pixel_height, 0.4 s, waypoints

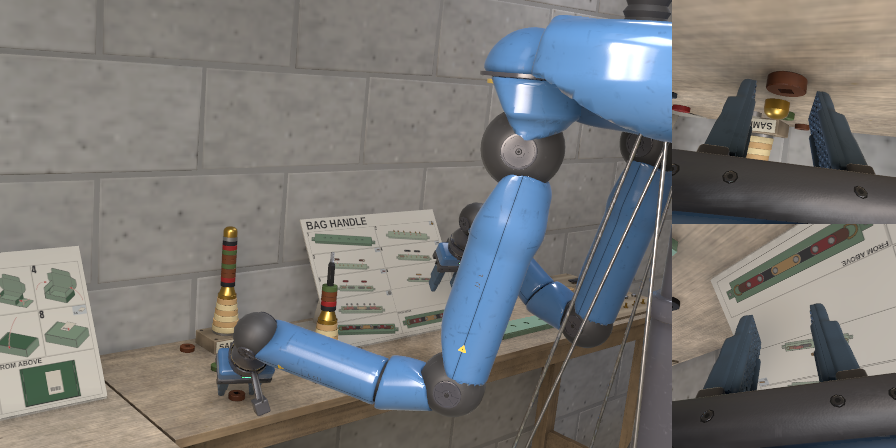R 291 494 1821, -16 81 57, -96 0 -26, 43. L -136 598 1390, -19 69 69, -97 0 -26, 46. Base. Camera 622, 2 20 98, 100 -8 0

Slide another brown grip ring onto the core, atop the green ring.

R443283128 L236386020500500500480 B500500500
